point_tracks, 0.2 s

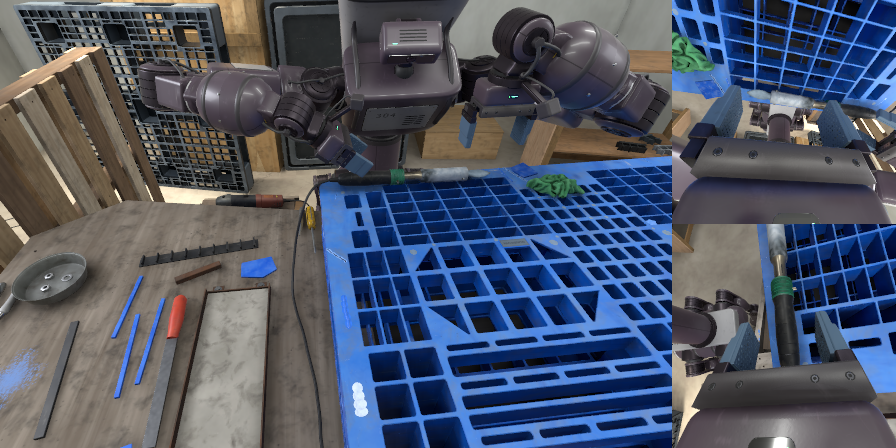R 55 -145 782, 79 41 45, 9 65 -75, 70. L 297 -166 674, 1 76 65, -99 8 -7, 94. Camera 627, -2 -76 -65
0: (315.4, 128.3, 0.729)
1: (357.1, 147.2, 0.816)
2: (362.8, 168.1, 0.749)
10: (510.8, 69.8, 0.596)
11: (462.2, 137.2, 0.670)
12: (519.9, 133.7, 0.678)

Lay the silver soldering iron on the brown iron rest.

0: (314.9, 137.2, 0.744)
1: (356.0, 154.9, 0.832)
2: (361.4, 176.1, 0.764)
10: (510.8, 69.8, 0.596)
11: (462.1, 137.3, 0.670)
12: (519.8, 133.7, 0.678)
